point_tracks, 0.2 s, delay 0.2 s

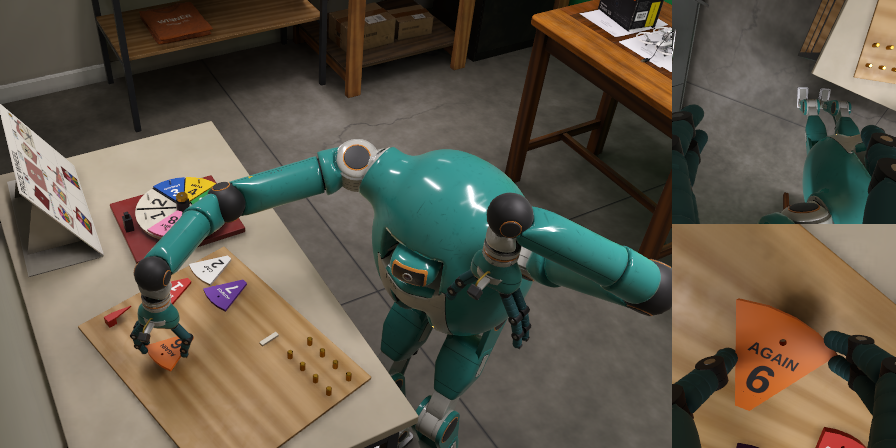R -386 278 1712, -5 75 66, -98 -17 11, 74, tips 0 -48 145, 12 41 147, -12 46 146. L 265 161 1354, -3 74 67, -74 -47 49, 126, tips 0 75 145, 12 -74 147, -12 -74 147. Base. Camera 1426, 3 -75 -67
0: (157.1, 310.8, 1.633)
1: (182.7, 350.9, 1.707)
2: (142.5, 343.2, 1.718)
3: (0.000, -0.048, 0.145)
4: (0.012, 0.041, 0.147)
5: (-0.012, 0.046, 0.146)
10: (496.4, 266.0, 1.274)
11: (451.2, 292.8, 1.389)
12: (520.1, 336.0, 1.318)
13: (0.000, 0.075, 0.145)
14: (0.012, -0.074, 0.147)
15: (-0.012, -0.074, 0.147)
base: (0.000, 0.000, 0.000)

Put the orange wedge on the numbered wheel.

0: (173.1, 280.7, 1.643)
1: (195.6, 314.2, 1.732)
2: (160.6, 322.6, 1.709)
3: (0.000, -0.041, 0.145)
4: (0.012, 0.033, 0.146)
5: (-0.012, 0.043, 0.146)
10: (495.9, 266.4, 1.274)
11: (450.9, 293.2, 1.390)
12: (519.7, 336.4, 1.319)
